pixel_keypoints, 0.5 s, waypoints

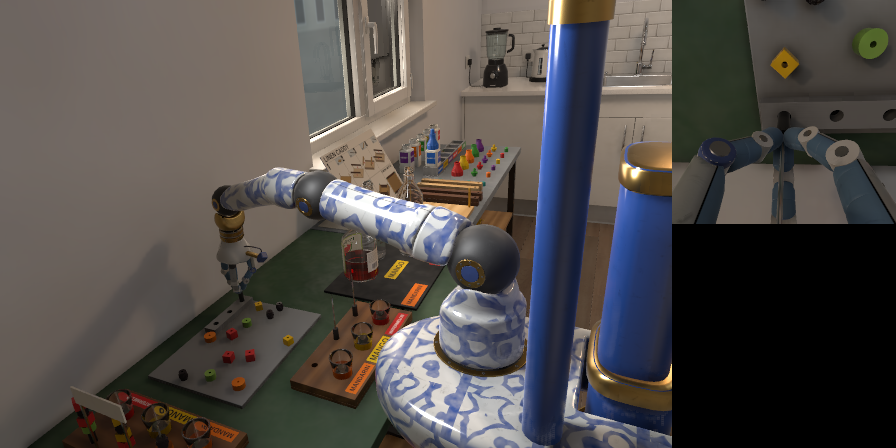R -259 166 1305, 1 89 46, -85 25 -46, 1, tips 0 -10 147, 7 4 148, -7 3 147. Base. Camera 707, -9 -92 -39

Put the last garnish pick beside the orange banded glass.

R397521484405580483401581486t500509496i492495494m507496495 B500500500
